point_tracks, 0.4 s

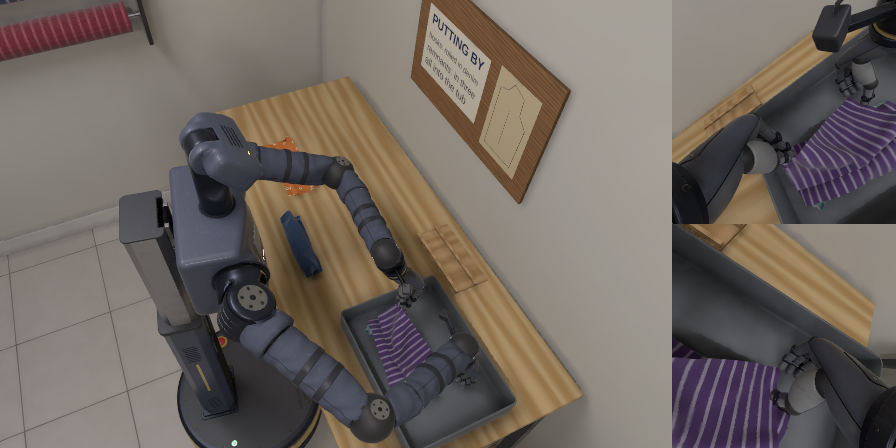R 297 397 1443, -43 60 67, 85 2 53, 32, tips 15 23 124, 21 70 125, 4 70 125, -12 71 122, -28 73 109. L 186 222 1472, -19 76 62, -92 8 -39, 0, tips 13 -46 124, 22 -49 125, 8 -53 129, -12 -43 120, -28 -49 109. Base. Camera 1414, 1 -61 -79
0: (472.1, 350.7, 1.362)
1: (438.0, 371.5, 1.429)
2: (452.3, 369.1, 1.457)
3: (0.015, 0.023, 0.124)
4: (0.021, 0.070, 0.125)
5: (0.004, 0.070, 0.125)
6: (-0.012, 0.071, 0.122)
7: (-0.028, 0.073, 0.109)
10: (415.2, 273.1, 1.398)
11: (399.6, 304.2, 1.469)
12: (405.9, 303.2, 1.476)
13: (0.013, -0.046, 0.124)
14: (0.022, -0.049, 0.125)
15: (0.008, -0.053, 0.129)
16: (-0.012, -0.043, 0.120)
17: (-0.028, -0.049, 0.109)
base: (0.000, 0.000, 0.000)

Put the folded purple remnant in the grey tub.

0: (462.8, 347.5, 1.351)
1: (436.9, 369.9, 1.430)
2: (448.9, 364.8, 1.450)
3: (0.015, 0.028, 0.124)
4: (0.021, 0.067, 0.125)
5: (0.004, 0.066, 0.125)
6: (-0.012, 0.067, 0.122)
7: (-0.028, 0.069, 0.109)
10: (415.2, 273.1, 1.398)
11: (399.5, 304.2, 1.468)
12: (405.8, 303.2, 1.476)
13: (0.020, -0.080, 0.105)
14: (0.018, -0.028, 0.114)
15: (0.005, -0.037, 0.119)
